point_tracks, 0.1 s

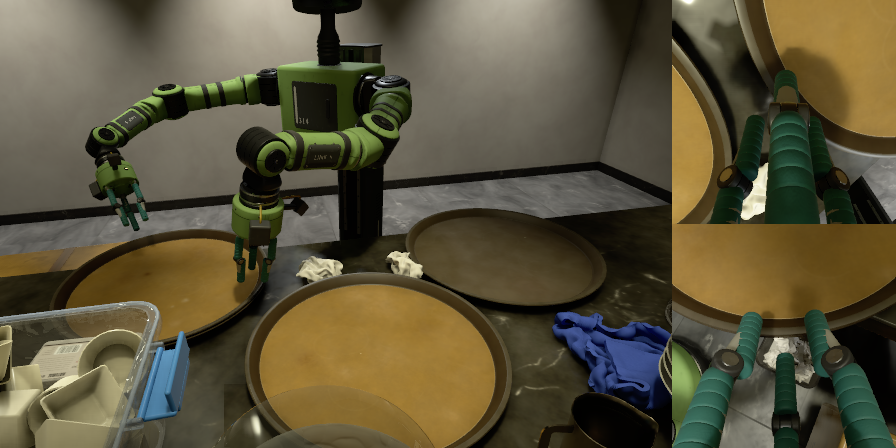R -464 -7 963, 48 83 -28, -52 2 -85, 34. L -150 85 751, -17 85 50, -94 -29 18, 34. Camera 1333, -3 -89 -45
0: (116.4, 178.0, 0.997)
1: (144.5, 219.7, 0.986)
2: (122.8, 219.9, 0.941)
10: (256.8, 212.7, 0.691)
11: (238.4, 265.5, 0.756)
12: (265.4, 274.8, 0.746)

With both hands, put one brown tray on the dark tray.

0: (119.2, 186.9, 1.002)
1: (144.7, 228.5, 0.986)
2: (128.3, 229.0, 0.951)
10: (257.5, 224.2, 0.701)
11: (240.7, 275.8, 0.765)
12: (264.4, 284.1, 0.757)
